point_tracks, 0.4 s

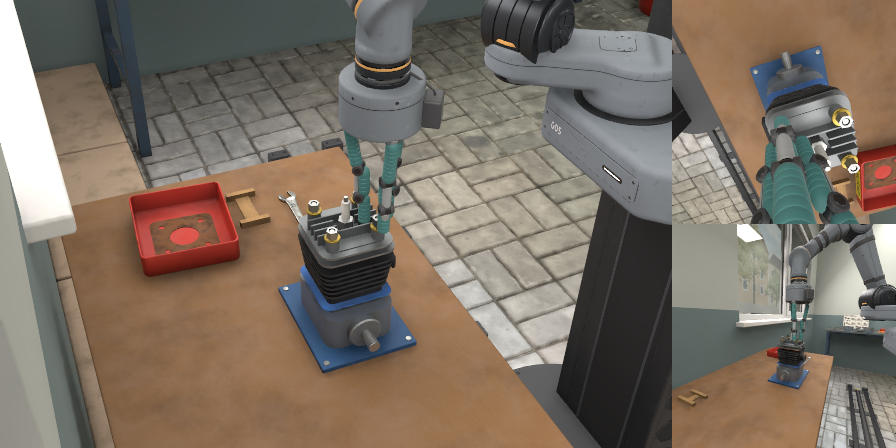R 54 -12 1096, 1 79 61, -67 46 -59, 21. Base. Camera 852, 0 -80 -61
0: (379.8, 133.5, 1.023)
1: (387.5, 206.4, 1.108)
2: (367.1, 220.8, 1.084)
base: (0.000, 0.000, 0.000)

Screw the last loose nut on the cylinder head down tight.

0: (380.4, 133.3, 1.023)
1: (376.5, 203.9, 1.113)
2: (378.3, 223.1, 1.080)
